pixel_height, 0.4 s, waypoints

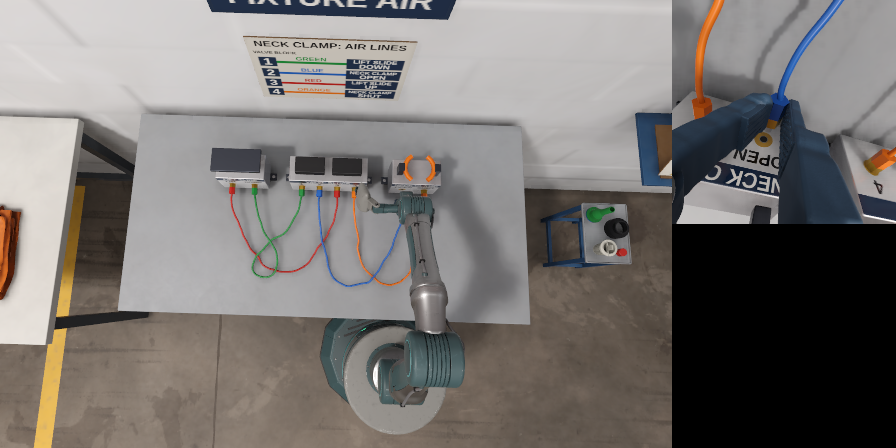R 205 1250 274, 0 96 27, -100 0 0, 13. Base. Camera 1310, 0 99 17, 100 0 0

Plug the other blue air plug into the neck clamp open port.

R398202059500500500487
